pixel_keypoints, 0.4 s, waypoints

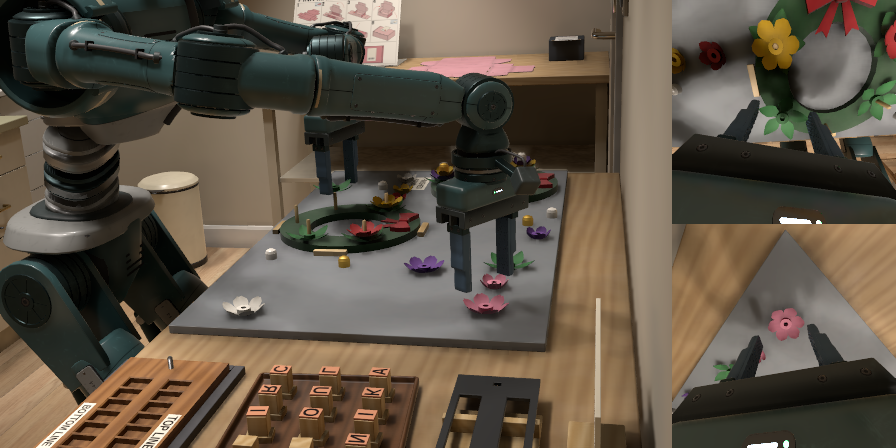R 180 59 1113, 7 95 29, -78 24 -58, 64. L 5 -71 1527, 7 95 30, -55 29 -79, 66. Base. Camera 453, -7 -95 -29

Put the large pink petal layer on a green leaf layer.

R646435495672566494624592495 L497329500488444501515426499 B500500500
